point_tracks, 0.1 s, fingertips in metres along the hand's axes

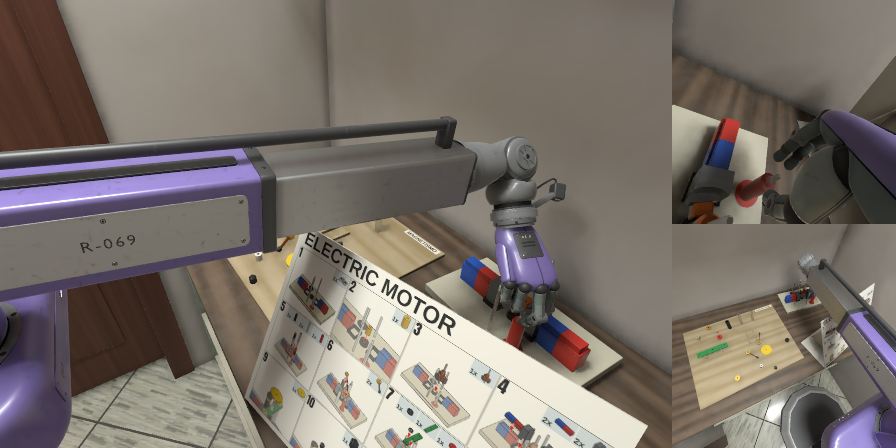R 295 132 621, 5 82 57, 11 56 -82, 31, tips 15 24 122, 24 70 123, 7 71 123, -9 31 77, -18 31 68. Base. Camera 584, -3 -82 -57
0: (542.2, 247.3, 0.552)
1: (515.2, 295.7, 0.642)
2: (531.6, 319.7, 0.600)
3 thumb: (0.015, 0.024, 0.122)
4 index: (0.024, 0.070, 0.123)
5 middle: (0.007, 0.071, 0.123)
6 ring: (-0.009, 0.031, 0.077)
7 little: (-0.018, 0.031, 0.068)
base: (0.000, 0.000, 0.000)

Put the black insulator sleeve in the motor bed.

0: (537.1, 219.0, 0.546)
1: (509.6, 271.9, 0.635)
2: (527.5, 294.3, 0.594)
4 index: (0.024, 0.071, 0.123)
5 middle: (0.006, 0.071, 0.123)
7 little: (-0.018, 0.032, 0.070)
